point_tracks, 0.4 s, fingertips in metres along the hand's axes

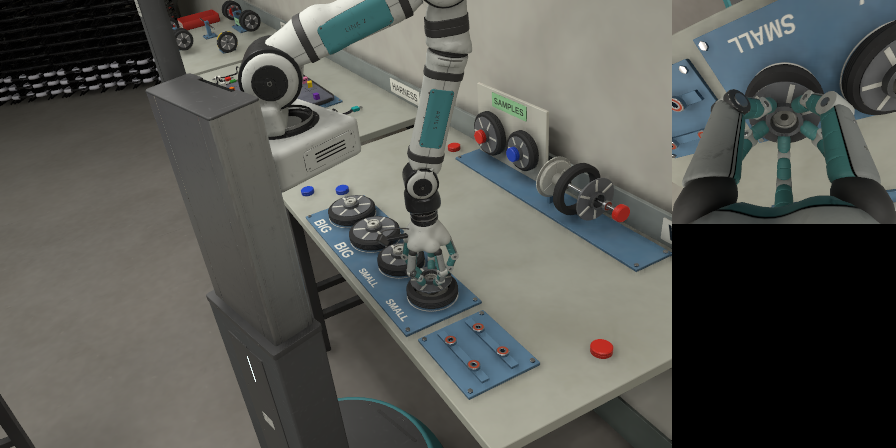R 218 115 1430, 16 84 52, 74 -46 50, 41, tips 0 -28 146, 27 -9 146, 17 23 146, -17 23 146, -26 -8 146. Base. Camera 957, -17 -83 -53
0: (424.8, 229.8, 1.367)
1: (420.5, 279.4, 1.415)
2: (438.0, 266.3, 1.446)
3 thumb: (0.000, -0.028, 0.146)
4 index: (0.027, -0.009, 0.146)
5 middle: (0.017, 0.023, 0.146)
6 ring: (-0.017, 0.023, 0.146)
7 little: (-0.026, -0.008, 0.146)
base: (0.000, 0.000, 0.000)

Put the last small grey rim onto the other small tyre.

0: (425.4, 236.1, 1.376)
1: (420.9, 285.3, 1.424)
2: (438.7, 271.9, 1.455)
3 thumb: (0.000, -0.029, 0.146)
4 index: (0.028, -0.009, 0.146)
5 middle: (0.018, 0.023, 0.146)
6 ring: (-0.017, 0.024, 0.146)
7 little: (-0.027, -0.009, 0.146)
